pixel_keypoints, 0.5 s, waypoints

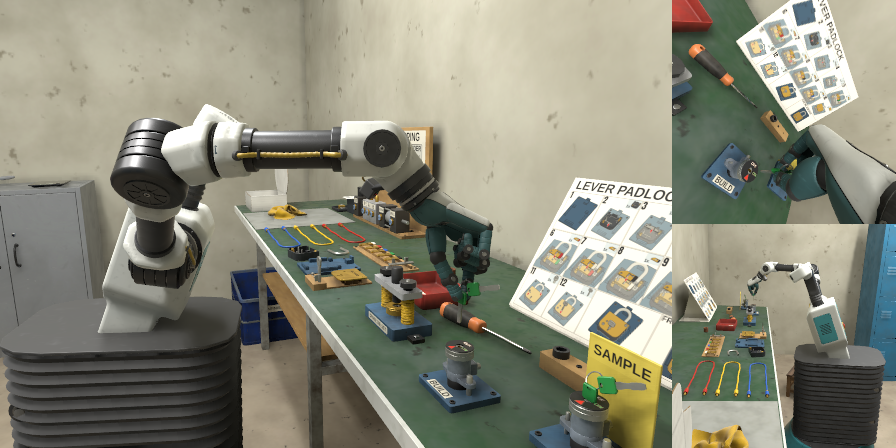R 174 92 646, 8 98 -18, 95 -2 30, 0, tips 15 38 124, 17 51 125, 7 45 63, -10 43 56, -22 42 51. Base. Camera 365, -2 -98 -19

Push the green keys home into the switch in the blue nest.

R613493510615619508631618510t504524489i504476487m500499501r500500500l500500500 B500500500
